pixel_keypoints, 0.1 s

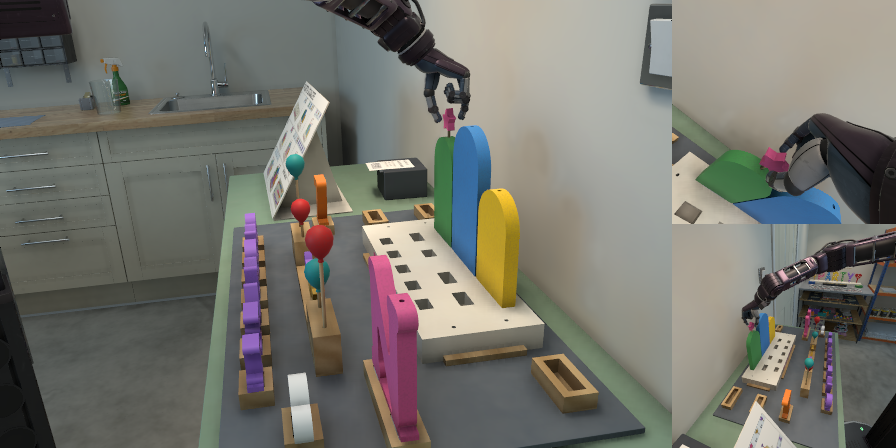R 197 -189 989, 11 95 30, 99 -14 6, 16, tips 13 19 104, 13 60 105, 6 36 60, -9 34 53, -18 33 48. Base. Camera 463, -6 -93 -36

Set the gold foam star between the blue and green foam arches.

R607203489600315489623311489t500500500i501501500m500500502r500500502l500500500
